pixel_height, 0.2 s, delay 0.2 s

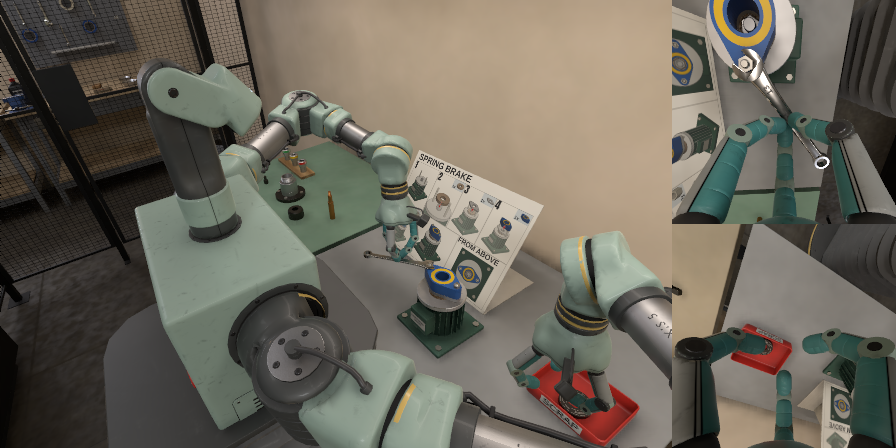R 276 558 331, 0 100 0, -48 0 88, 44, tips 0 -30 132, 26 15 133, -26 15 133. L 92 582 700, 3 98 -18, -46 -14 -87, 1, tips 0 14 146, 3 -4 145, -6 -2 146. Base. Camera 758, -6 57 82, 99 10 0

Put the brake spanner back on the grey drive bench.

R552383200500500500500t500500500i500500500m500500500 L398253176500489499524t500475485i475516477m529515475 B500500500
